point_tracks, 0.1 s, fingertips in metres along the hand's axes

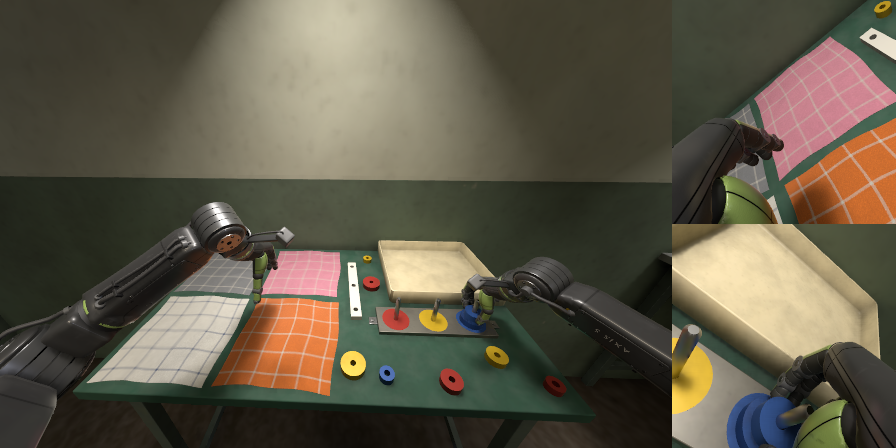R 362 230 587, 0 90 44, 4 -44 90, 36, tips 15 20 124, 24 71 125, 6 72 125, -10 43 55, -22 42 51. L -170 136 541, 0 90 43, -4 43 -90, 96, tips 15 12 123, 21 -106 124, 4 -106 125, -13 -107 122, -28 -104 102. Base. Camera 1311, 0 -90 -44
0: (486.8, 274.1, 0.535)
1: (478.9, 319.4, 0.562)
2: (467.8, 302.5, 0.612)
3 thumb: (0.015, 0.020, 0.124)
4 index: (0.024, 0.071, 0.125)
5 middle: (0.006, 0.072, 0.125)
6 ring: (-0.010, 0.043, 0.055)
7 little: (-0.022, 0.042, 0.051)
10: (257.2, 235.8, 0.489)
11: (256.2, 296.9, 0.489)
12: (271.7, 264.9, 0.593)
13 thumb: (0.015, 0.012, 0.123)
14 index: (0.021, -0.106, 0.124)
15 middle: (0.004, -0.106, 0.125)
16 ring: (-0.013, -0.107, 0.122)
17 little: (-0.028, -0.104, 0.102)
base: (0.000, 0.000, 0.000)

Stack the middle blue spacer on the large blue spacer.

0: (485.9, 276.2, 0.537)
1: (476.5, 318.8, 0.572)
2: (468.4, 306.4, 0.608)
3 thumb: (0.017, 0.040, 0.120)
4 index: (0.023, 0.061, 0.123)
5 middle: (0.007, 0.063, 0.123)
6 ring: (-0.011, 0.042, 0.056)
7 little: (-0.021, 0.041, 0.051)
10: (257.1, 235.9, 0.489)
11: (256.2, 297.0, 0.489)
12: (271.7, 264.9, 0.593)
